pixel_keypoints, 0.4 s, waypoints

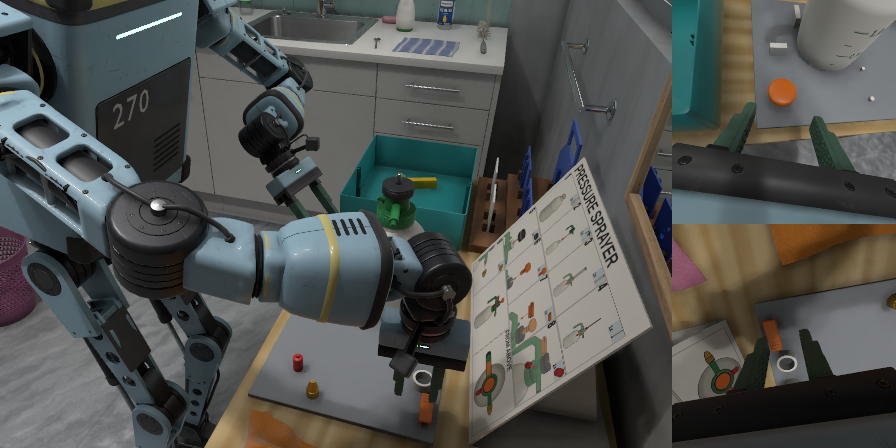R 112 228 718, -1 84 55, -97 -14 19, 36. L -28 -10 1051, 58 81 9, -53 46 -71, 63. Base. Camera 651, 1 -84 -55

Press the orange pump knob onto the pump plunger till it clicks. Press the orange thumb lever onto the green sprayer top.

R591652501601751501561738501 L453421500476506500497479500 B514500500
